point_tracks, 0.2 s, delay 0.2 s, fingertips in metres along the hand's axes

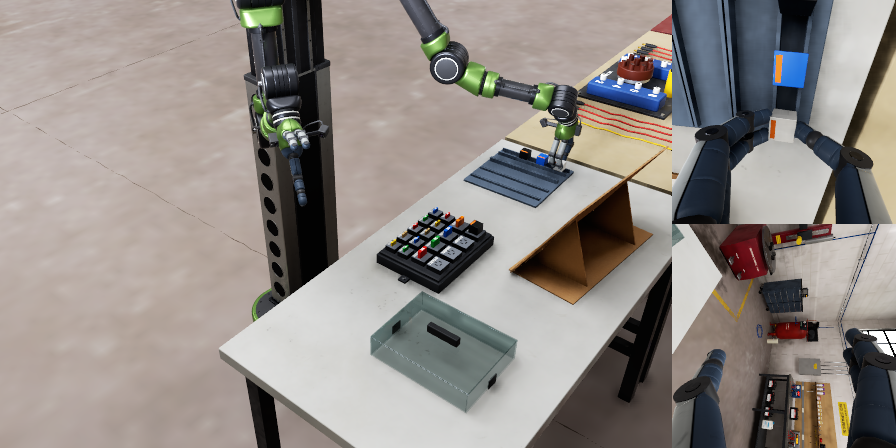R -71 -104 1361, 23 69 -69, 0 -70 -71, 126, tips 0 -75 146, 12 74 147, -12 74 147. L 702 -196 2104, 1 83 56, 66 -42 62, 22, tips 0 18 144, 12 -21 147, -12 -21 146. Base. Camera 1966, -4 -81 -58
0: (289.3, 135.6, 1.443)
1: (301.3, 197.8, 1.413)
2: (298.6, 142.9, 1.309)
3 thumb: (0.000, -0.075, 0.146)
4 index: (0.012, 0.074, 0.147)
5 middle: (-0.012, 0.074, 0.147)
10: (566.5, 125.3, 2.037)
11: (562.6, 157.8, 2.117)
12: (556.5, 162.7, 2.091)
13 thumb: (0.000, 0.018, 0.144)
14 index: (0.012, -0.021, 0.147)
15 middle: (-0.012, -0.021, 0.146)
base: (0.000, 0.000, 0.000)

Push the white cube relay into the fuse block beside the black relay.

0: (289.2, 135.5, 1.443)
1: (301.2, 197.7, 1.413)
2: (298.6, 142.9, 1.309)
10: (568.2, 109.6, 1.996)
11: (563.3, 144.4, 2.070)
12: (558.4, 147.2, 2.055)
13 thumb: (0.000, -0.005, 0.134)
14 index: (0.012, -0.001, 0.139)
15 middle: (-0.012, -0.001, 0.139)
